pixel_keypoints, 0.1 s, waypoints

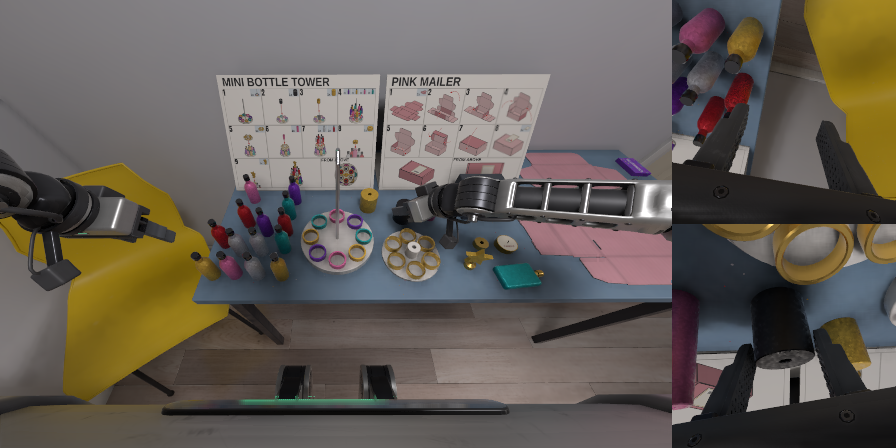R 183 -44 587, -29 1 96, -89 36 -27, 51. L -341 22 409, 0 30 95, -100 0 0, 60. Base. Head 0 53. Camera 490, 0 -61 -80

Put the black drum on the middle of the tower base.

R602466500578468498560479502 L241482501291516501335516500 B500500500 E501498
